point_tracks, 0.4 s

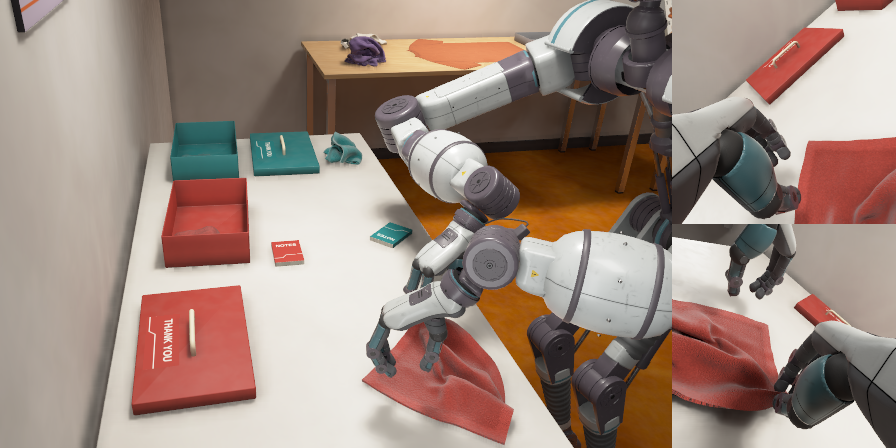R 193 162 1243, -8 89 44, -89 14 -44, 0, tips 23 49 152, 30 71 154, 6 68 153. L 123 234 1059, 1 88 47, 100 1 -4, 39, tips 22 -28 154, 29 -88 155, 6 -88 154. Base. Camera 789, 2 -88 -47
0: (440.8, 251.7, 1.190)
1: (435.4, 303.0, 1.248)
2: (427.2, 305.0, 1.239)
3: (0.023, 0.049, 0.152)
4: (0.030, 0.071, 0.154)
5: (0.006, 0.068, 0.153)
10: (410.0, 302.1, 1.003)
11: (424.5, 360.5, 1.057)
12: (389.4, 359.8, 1.060)
13: (0.022, -0.028, 0.154)
14: (0.029, -0.088, 0.155)
15: (0.006, -0.088, 0.154)
base: (0.000, 0.000, 0.000)

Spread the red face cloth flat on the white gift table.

0: (440.9, 251.7, 1.190)
1: (435.5, 303.0, 1.247)
2: (427.4, 305.0, 1.239)
3: (0.023, 0.060, 0.148)
4: (0.029, 0.061, 0.151)
5: (0.006, 0.066, 0.152)
10: (400.5, 302.8, 1.041)
11: (412.0, 360.1, 1.095)
12: (378.5, 357.3, 1.099)
13: (0.022, -0.028, 0.153)
